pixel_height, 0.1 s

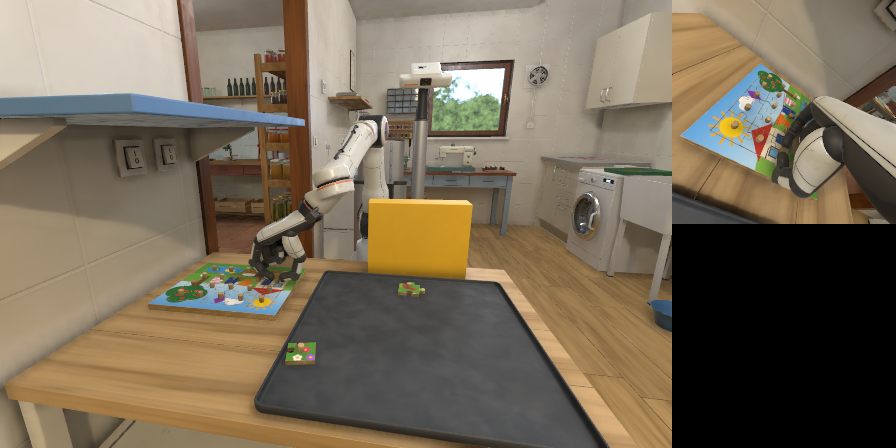R -154 359 778, -5 100 1, -97 -5 24, 4, tips 24 47 154, 26 82 157, 9 64 89, -14 61 80, -31 60 72. Base. Camera 377, 0 26 97, 100 1 0

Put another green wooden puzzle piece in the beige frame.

R277271042500493500507t500496501i499508500m500497511r500497506l501497506 B500500500
